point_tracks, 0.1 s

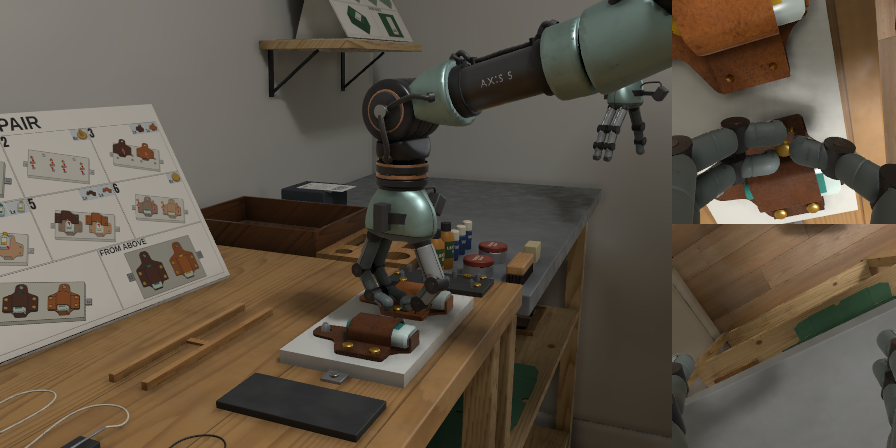R 585 -151 1432, 1 98 22, -78 14 -62, 126, tips 0 -75 146, 12 74 147, -12 74 147. L 75 101 833, 0 97 22, 72 15 -68, 3, tips 0 12 130, 12 -7 130, -12 -10 131. Base. Camera 326, 0 -97 -22
0: (626.2, 89.7, 1.406)
1: (639.2, 146.6, 1.477)
2: (601.8, 152.3, 1.387)
3: (0.000, -0.075, 0.146)
4: (0.012, 0.074, 0.147)
5: (-0.012, 0.074, 0.147)
10: (400.3, 208.8, 0.806)
11: (406.2, 310.0, 0.825)
12: (390.9, 305.4, 0.840)
13: (0.000, 0.012, 0.130)
14: (0.012, -0.007, 0.130)
15: (-0.012, -0.010, 0.131)
base: (0.000, 0.000, 0.000)

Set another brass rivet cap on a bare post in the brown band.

0: (626.2, 89.7, 1.405)
1: (639.4, 146.5, 1.477)
2: (601.9, 152.3, 1.387)
10: (400.4, 208.8, 0.806)
11: (405.3, 309.7, 0.826)
12: (391.8, 305.7, 0.839)
13: (0.000, 0.010, 0.129)
14: (0.012, -0.008, 0.129)
15: (-0.012, -0.006, 0.128)
